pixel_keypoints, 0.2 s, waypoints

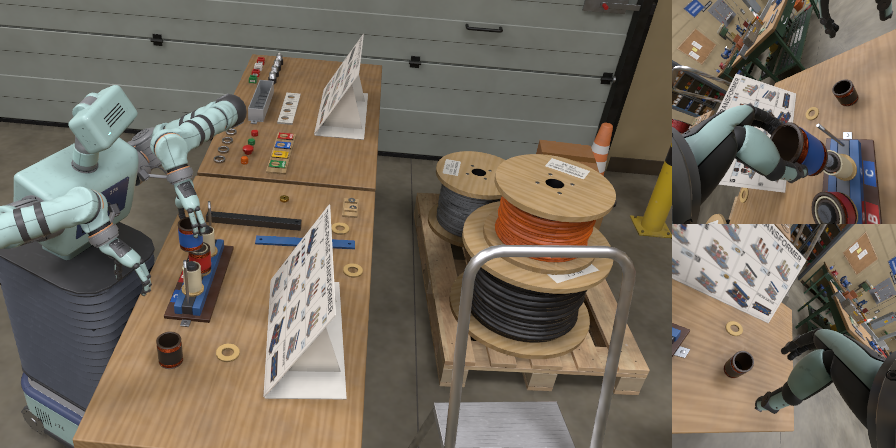R -456 131 1559, -6 81 58, 87 33 -37, 68, tips 13 -1 105, 18 79 106, 3 80 105. L -363 7 1726, -6 81 58, -65 -47 60, 51, tips 13 -9 105, 17 -73 106, 3 -72 106. Base. Camera 2085, 6 -82 -58

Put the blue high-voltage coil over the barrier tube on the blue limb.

R291522500284576499311595501t500500500i500500500m500500500 L351448503348499501360516506t501483498i499509500m500508499 B500500500
